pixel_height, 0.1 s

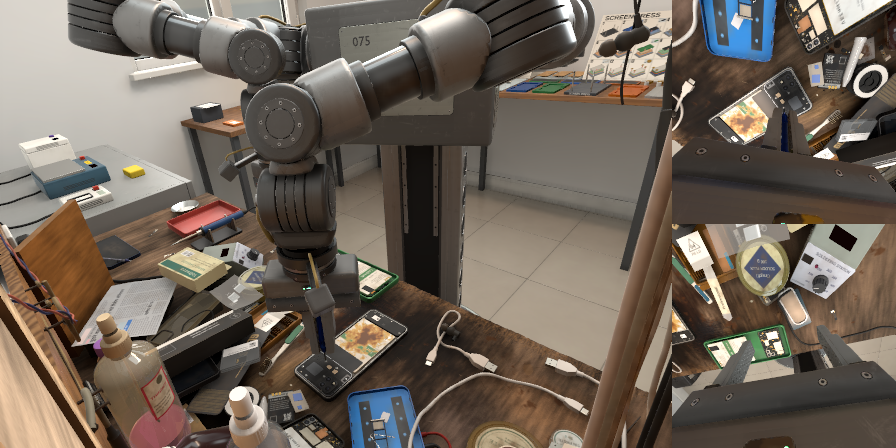R -120 333 637, 0 100 0, -69 0 73, 88. L -61 381 394, 0 100 -1, -100 0 3, 8. Base. Camera 425, -5 47 88, 99 11 0

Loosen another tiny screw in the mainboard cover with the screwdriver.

R290226092 L323343040501441499492 B500500500
